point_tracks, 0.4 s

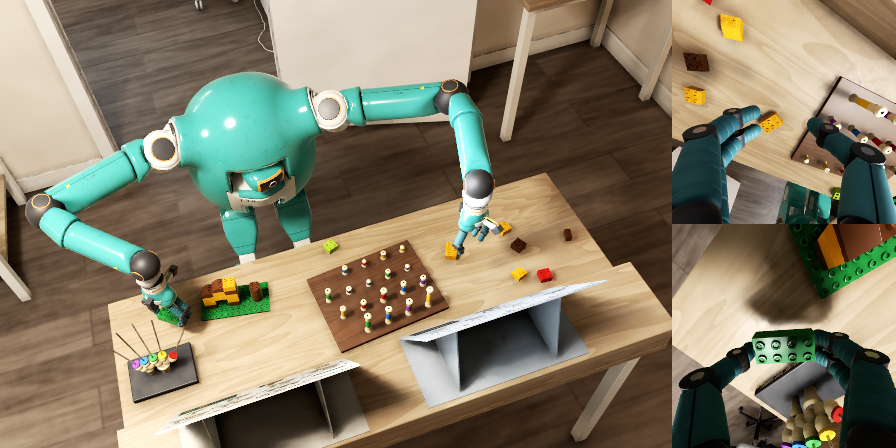R -443 243 1778, 5 61 79, 94 25 -25, 57, tips 0 -37 145, 12 37 146, -12 38 146. L 354 48 1769, 6 61 79, -72 58 -39, 52, tips 0 35 146, 12 -34 147, -12 -34 147. Base. Camera 2362, -6 -61 -79
0: (156.8, 290.2, 1.683)
1: (156.0, 310.2, 1.787)
2: (181.3, 318.4, 1.768)
3: (0.000, -0.037, 0.145)
4: (0.012, 0.037, 0.146)
5: (-0.012, 0.038, 0.146)
10: (473.1, 213.1, 1.674)
11: (459.8, 249.3, 1.755)
12: (477.1, 233.4, 1.783)
13: (0.000, 0.035, 0.146)
14: (0.012, -0.034, 0.147)
15: (-0.012, -0.034, 0.147)
base: (0.000, 0.000, 0.000)

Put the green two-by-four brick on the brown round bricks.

0: (173.3, 271.2, 1.654)
1: (176.7, 290.6, 1.762)
2: (193.1, 302.6, 1.736)
3: (0.000, -0.009, 0.137)
4: (0.012, 0.014, 0.141)
5: (-0.012, 0.014, 0.141)
10: (473.0, 213.1, 1.675)
11: (459.7, 249.3, 1.755)
12: (477.0, 233.4, 1.783)
